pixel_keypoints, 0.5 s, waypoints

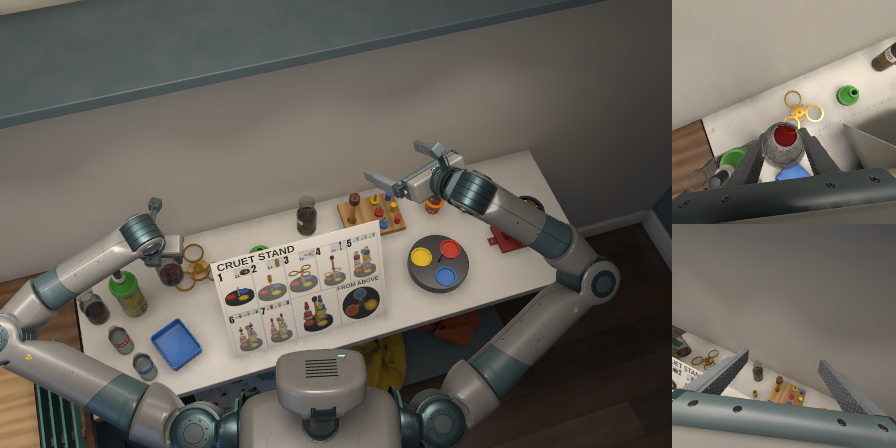R 129 -140 1469, -50 -31 81, 81 -49 32, 128. L -419 85 1633, -6 25 97, 100 -2 7, 58. Base. Camera 1678, 4 -49 -87

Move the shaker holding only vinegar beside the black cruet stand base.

R590425500531428500583382500 L322537497346552497318553498
